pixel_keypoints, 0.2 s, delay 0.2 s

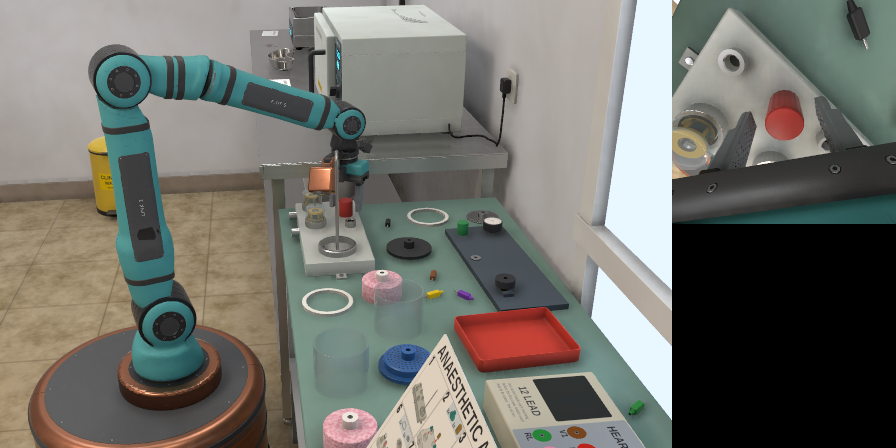R 25 -51 2014, 1 91 41, 89 18 -42, 63. Base. Camera 849, -1 -91 -41

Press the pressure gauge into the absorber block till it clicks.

R508401499494463499523470499 B500500500
